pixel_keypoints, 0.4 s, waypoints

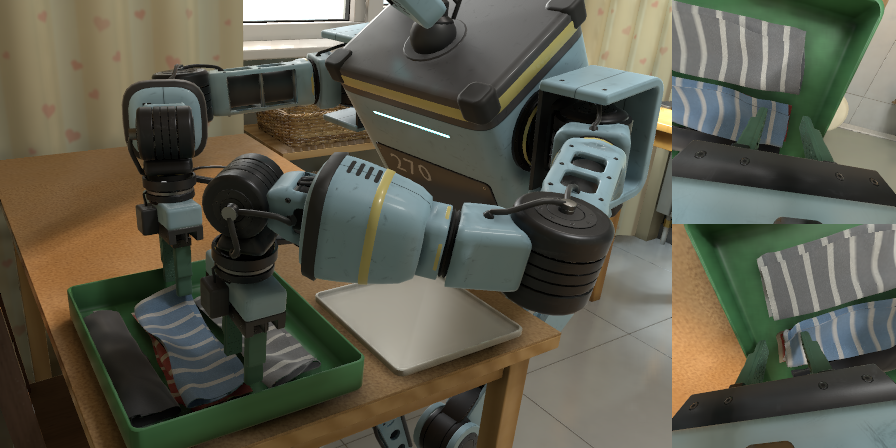R -223 78 939, 0 95 32, 51 28 -81, 46. L -107 155 773, -8 88 46, 51 43 -74, 46. Base. Camera 506, 5 -92 -40

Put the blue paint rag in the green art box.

R333408478332523480347546479 L408504473419669474394621476 B500500500
